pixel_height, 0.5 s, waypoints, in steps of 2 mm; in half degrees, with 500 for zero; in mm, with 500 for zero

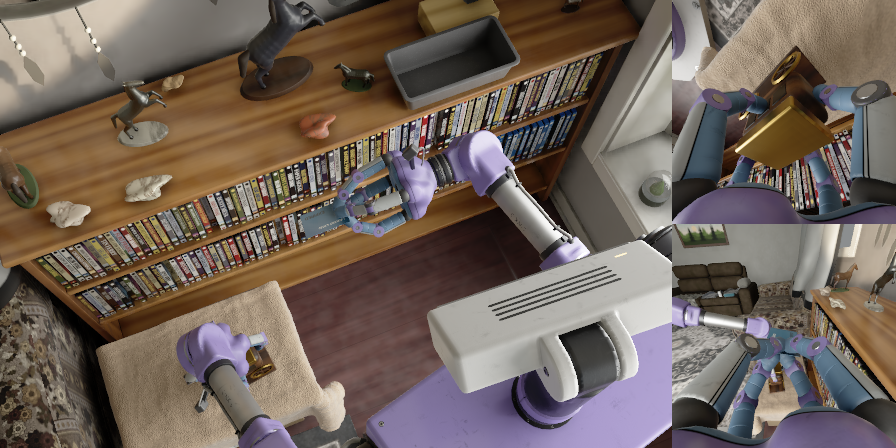R -35 1335 607, -93 9 -36, -18 74 64, 0, tips 0 -8 177, 7 3 177, -7 6 176, -16 -4 170. L -298 1752 428, 4 99 16, -88 11 -47, 111, tips 0 65 179, 43 0 175, 0 -66 179, -40 -1 174. Camera 2257, -3 92 40, 100 4 0

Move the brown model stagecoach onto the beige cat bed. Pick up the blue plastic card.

R331215469501473512500t500521485i467497474m510471478r514504491 L230359253500500500485t500466490i476499490m502548483r517500493
